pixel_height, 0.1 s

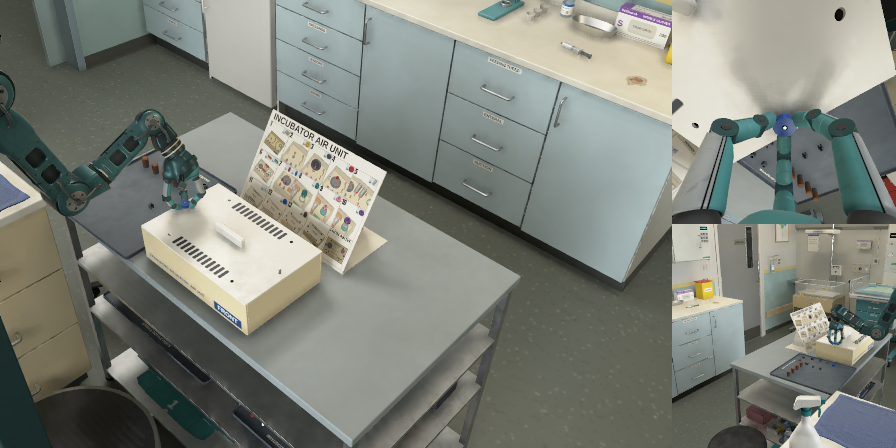R -354 1180 1468, 1 100 0, -96 0 29, 20, tips 0 -19 152, 17 10 151, -14 8 151. Base. Camera 1308, 3 65 76, 100 -4 0

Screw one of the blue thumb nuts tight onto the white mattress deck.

R184201129500523500521t500542467i454473450m544474451 B500500500
